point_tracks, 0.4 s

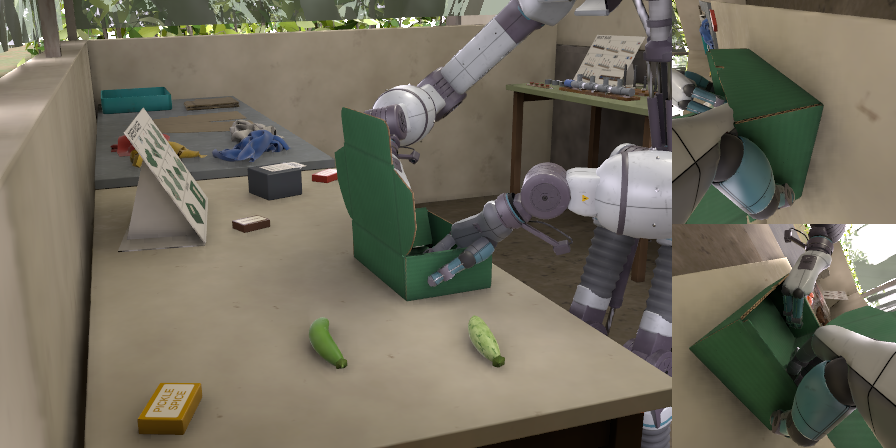R 83 15 1549, -38 93 4, 35 18 -92, 28, tips 21 36 152, 30 83 154, 6 86 154. L 175 97 1337, -73 66 -17, 29 7 -96, 5, tips 16 -37 153, 28 -63 153, 6 -61 151. Base. Camera 1285, -3 -96 -28
0: (396.7, 176.6, 1.545)
1: (370.3, 227.8, 1.571)
2: (379.7, 232.2, 1.527)
3: (0.021, 0.036, 0.152)
4: (0.030, 0.083, 0.154)
5: (0.006, 0.086, 0.154)
10: (478.5, 232.8, 1.358)
11: (434.9, 277.9, 1.326)
12: (429.3, 276.0, 1.349)
13: (0.016, -0.037, 0.153)
14: (0.028, -0.063, 0.153)
15: (0.006, -0.061, 0.151)
base: (0.000, 0.000, 0.000)

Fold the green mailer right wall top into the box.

0: (403.6, 184.2, 1.548)
1: (371.0, 231.4, 1.568)
2: (375.8, 235.0, 1.543)
3: (0.022, 0.044, 0.151)
4: (0.030, 0.076, 0.153)
5: (0.006, 0.083, 0.153)
10: (478.8, 241.8, 1.364)
11: (433.2, 284.5, 1.332)
12: (428.6, 282.9, 1.351)
13: (0.024, -0.064, 0.145)
14: (0.029, -0.050, 0.147)
15: (0.006, -0.060, 0.150)
